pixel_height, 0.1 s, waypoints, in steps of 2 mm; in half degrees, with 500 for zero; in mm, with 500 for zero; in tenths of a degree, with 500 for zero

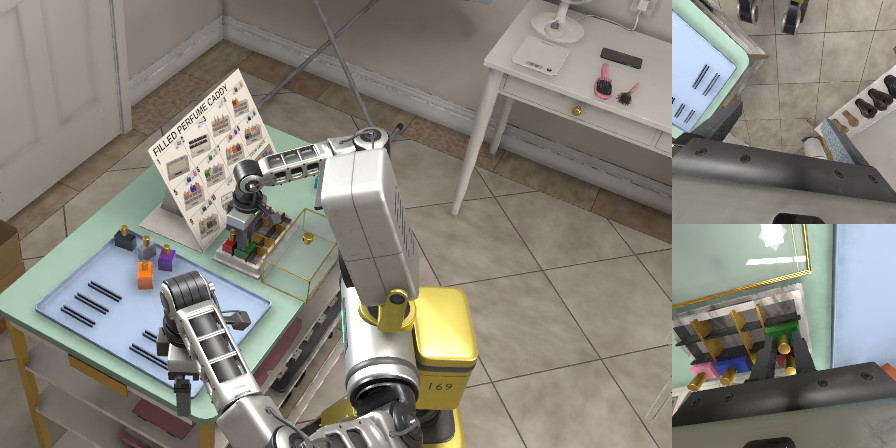R -60 1375 1360, 0 100 0, -43 0 -90, 23. L -116 1100 761, 0 100 0, 4 0 -100, 110. Base. Camera 2207, 8 69 72, 99 -12 0

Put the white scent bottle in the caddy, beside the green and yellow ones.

R246230432500501500501 L187377554 B500500500
